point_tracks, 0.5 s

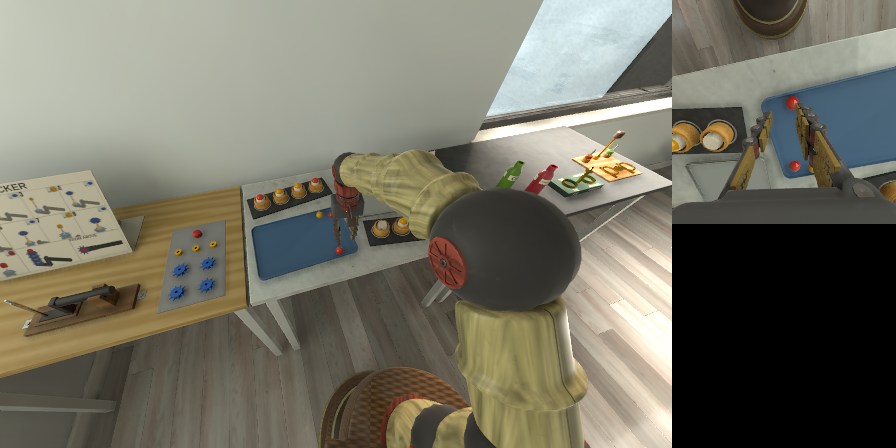R 33 40 791, 0 64 77, -99 11 -9, 38. Base. Camera 725, 0 -64 -77
0: (345.8, 210.9, 0.699)
1: (352.8, 233.7, 0.793)
2: (336.3, 235.7, 0.788)
base: (0.000, 0.000, 0.000)

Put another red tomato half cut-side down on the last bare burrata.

0: (340.1, 220.3, 0.720)
1: (347.3, 241.4, 0.816)
2: (331.2, 243.4, 0.810)
